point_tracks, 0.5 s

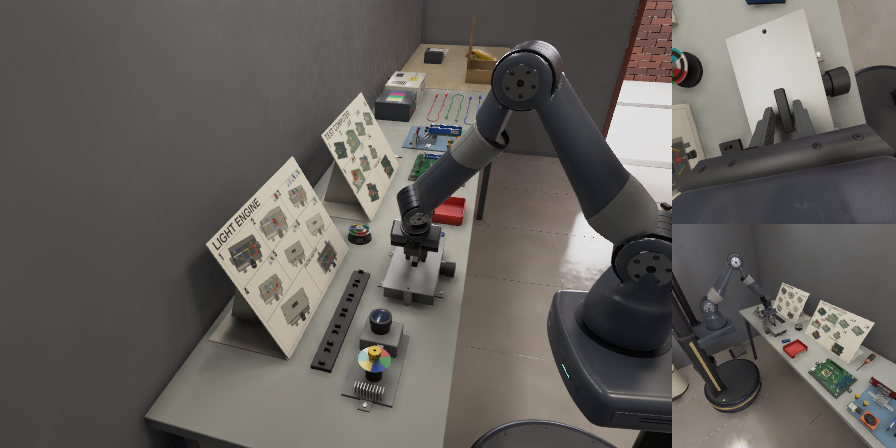R 200 79 1198, 14 54 83, 95 14 -26, 28. Base. Camera 771, -2 -85 -53
0: (414.7, 229.4, 1.098)
1: (405.5, 253.1, 1.204)
2: (424.6, 256.2, 1.192)
base: (0.000, 0.000, 0.000)

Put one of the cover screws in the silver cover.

0: (414.9, 224.2, 1.077)
1: (405.6, 248.9, 1.183)
2: (425.0, 252.0, 1.170)
